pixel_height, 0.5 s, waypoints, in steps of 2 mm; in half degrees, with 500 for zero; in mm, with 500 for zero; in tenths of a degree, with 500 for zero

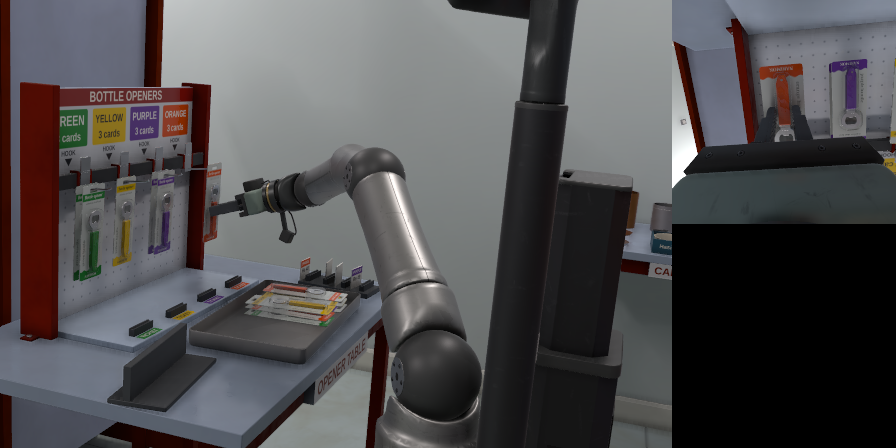R -228 327 1725, -89 32 32, -33 1 -94, 22. Base. Camera 1279, 1 19 98, 100 -7 0

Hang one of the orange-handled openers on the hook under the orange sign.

R212209475500500500478 B500500500
